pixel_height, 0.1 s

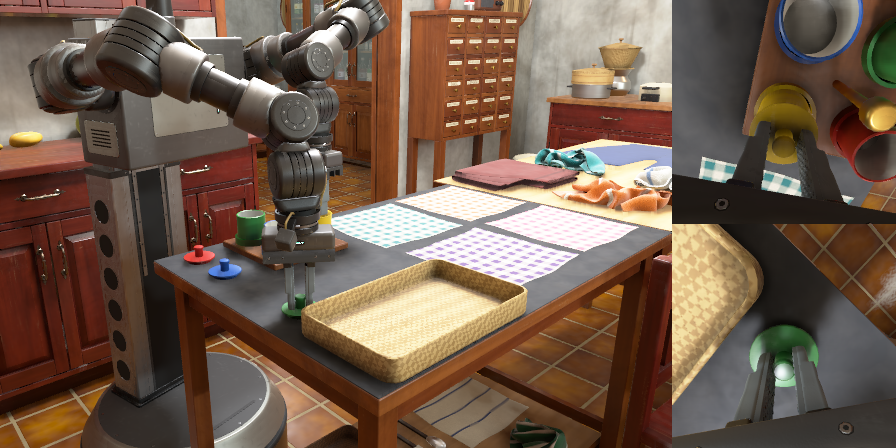R -61 395 844, 0 100 0, -100 0 -9, 17. L -43 326 1145, 0 100 0, -69 0 72, 26. Base. Camera 418, 0 30 95, 100 1 0

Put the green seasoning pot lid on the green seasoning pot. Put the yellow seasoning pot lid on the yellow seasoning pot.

R299299022500500500483 L316206092500500500525 B500500500
